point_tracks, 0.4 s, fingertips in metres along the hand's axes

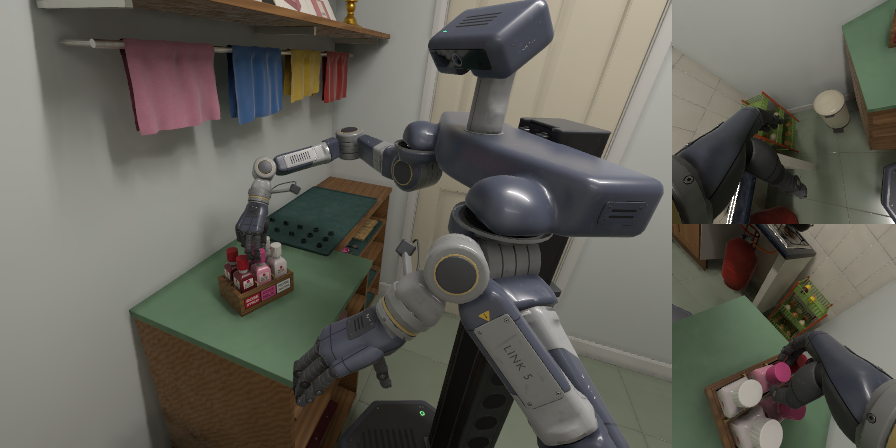R -221 80 964, -4 89 45, -17 44 -88, 40, tips 15 19 124, 23 74 126, 6 74 125, -10 41 66, -22 40 59. L 12 224 477, -4 89 45, 100 2 5, 96, tips 15 12 123, 21 -106 124, 4 -106 125, -13 -107 122, -28 -104 102. Base. Camera 678, 4 -89 -45
0: (255.3, 212.9, 0.910)
1: (262.0, 245.5, 0.990)
2: (254.3, 256.1, 0.937)
3 thumb: (0.015, 0.019, 0.124)
4 index: (0.023, 0.074, 0.126)
5 middle: (0.006, 0.074, 0.125)
6 ring: (-0.010, 0.041, 0.066)
7 little: (-0.022, 0.040, 0.059)
10: (348.4, 315.2, 0.423)
11: (383.9, 379.6, 0.480)
12: (302.8, 380.4, 0.474)
13 thumb: (0.015, 0.012, 0.123)
14 index: (0.021, -0.106, 0.124)
15 middle: (0.004, -0.106, 0.125)
16 ring: (-0.013, -0.107, 0.122)
17 little: (-0.028, -0.104, 0.102)
base: (0.000, 0.000, 0.000)

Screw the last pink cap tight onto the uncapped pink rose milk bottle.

0: (255.2, 212.9, 0.910)
1: (261.2, 246.6, 0.985)
2: (255.0, 255.1, 0.943)
3 thumb: (0.015, 0.025, 0.124)
4 index: (0.023, 0.067, 0.126)
5 middle: (0.006, 0.068, 0.125)
6 ring: (-0.010, 0.040, 0.066)
7 little: (-0.021, 0.040, 0.060)
10: (348.2, 315.4, 0.423)
11: (383.8, 379.8, 0.480)
12: (302.6, 380.6, 0.474)
